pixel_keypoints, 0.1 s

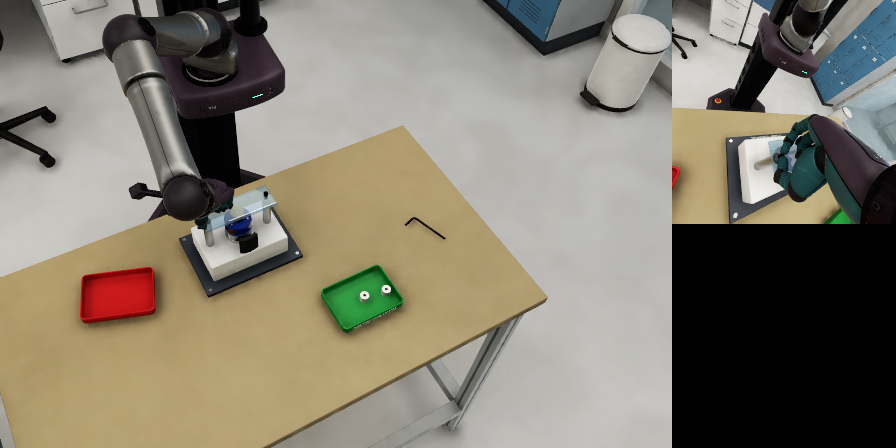R -263 -12 1363, -6 60 80, 16 -79 60, 0, tips 18 36 107, 20 55 109, 7 45 63, -10 43 56, -22 42 51. Base. Camera 1255, 5 -60 -80

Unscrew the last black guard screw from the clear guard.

R366434500371498499373483501t500496500i500504500m500500500r501500500l500500500 B500500500
